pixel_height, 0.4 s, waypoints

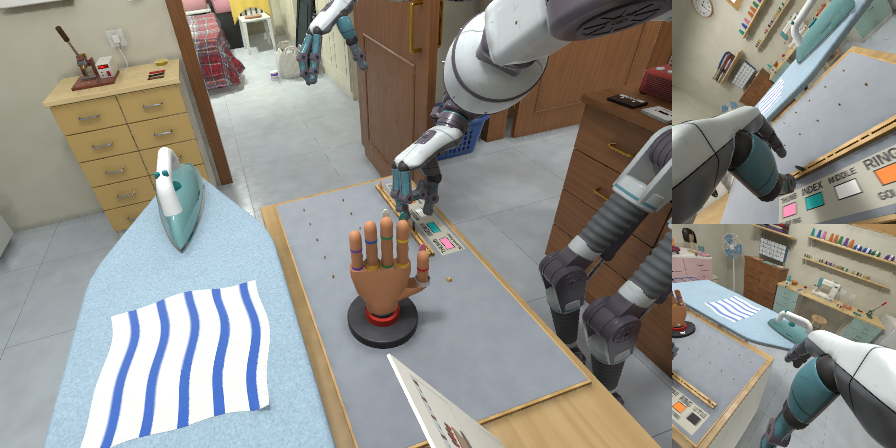R -26 305 1045, 12 97 -23, -89 0 -45, 119, tips 21 -14 152, 30 130 154, 6 130 154. L 120 500 703, -2 94 -34, 88 18 44, 18, tips 21 -31 153, 23 -85 155, 9 -54 93. Camera 573, -6 60 80, 100 10 0

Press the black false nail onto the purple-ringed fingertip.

R336070267500500500500t500500500i500500500m500500500 L414217049500500500493t500494500i501506500m500500500
